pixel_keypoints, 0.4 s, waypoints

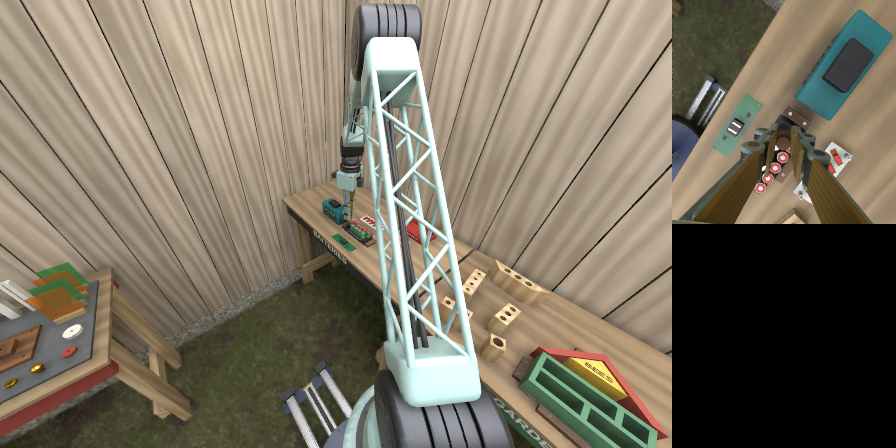R 63 -49 1121, 0 79 61, 44 -55 71, 21. Base. Camera 740, 0 -80 -60

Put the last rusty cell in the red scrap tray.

R523442477521475484522473472 B500500500
